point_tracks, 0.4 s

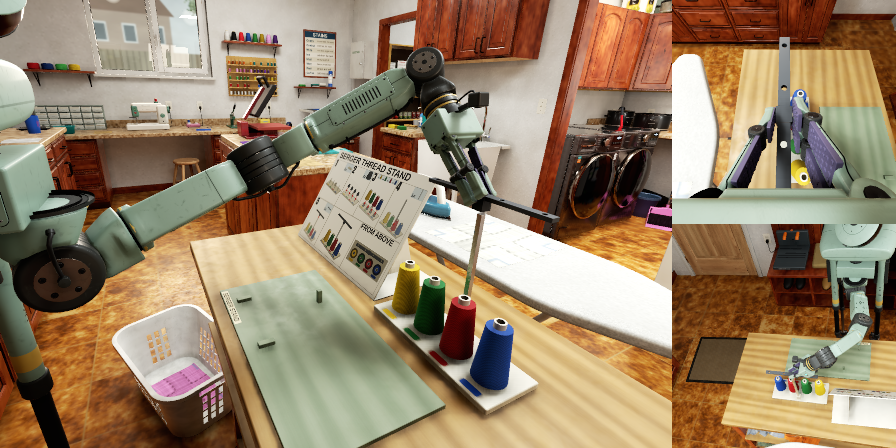R 239 -56 599, 29 91 -29, -89 15 -44, 20. Base. Camera 448, 2 -93 -36
0: (450.8, 128.9, 0.634)
1: (487.2, 187.9, 0.608)
2: (470.0, 190.4, 0.590)
base: (0.000, 0.000, 0.000)

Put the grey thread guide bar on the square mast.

0: (451.3, 130.5, 0.635)
1: (483.4, 190.2, 0.604)
2: (474.7, 191.5, 0.595)
